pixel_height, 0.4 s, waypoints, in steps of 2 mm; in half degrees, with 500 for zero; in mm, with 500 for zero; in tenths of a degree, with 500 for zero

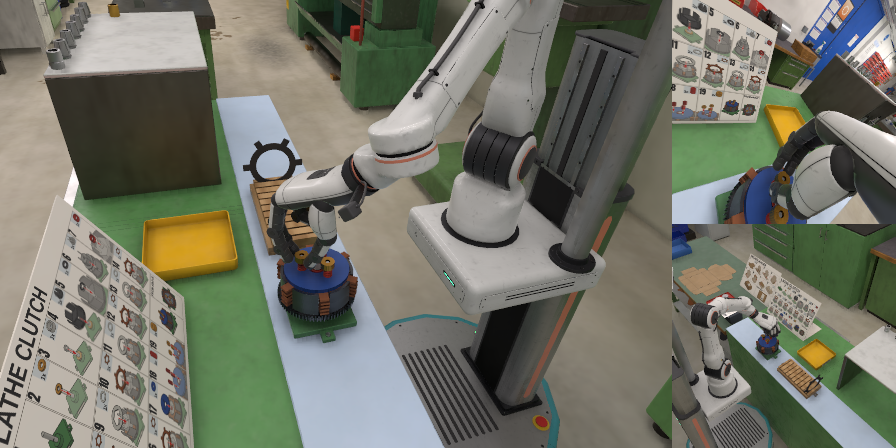R -42 525 629, -7 100 3, -87 -8 49, 18, tips 22 47 176, 33 85 177, 9 88 178, -14 57 92, -30 56 84. Base. Camera 1498, 2 59 81, 100 -4 0

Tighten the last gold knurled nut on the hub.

R300255487500539500483t500509498i500496500m500492498r499500496l500501496 B500500500
